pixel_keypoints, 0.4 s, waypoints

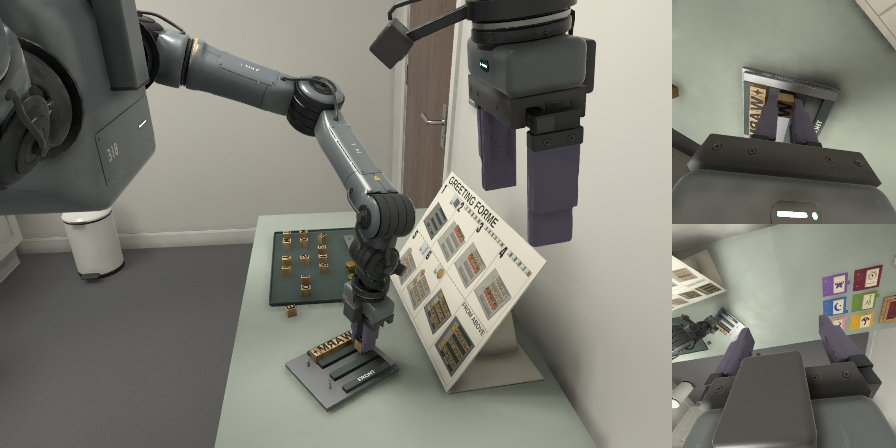R 147 -21 399, 17 88 44, 5 44 -90, 94. L 54 227 987, -6 83 55, 58 48 -66, 21. Base. Camera 697, -2 -89 -45

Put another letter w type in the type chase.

R681224500 L530604507532683505522669500 B500500500
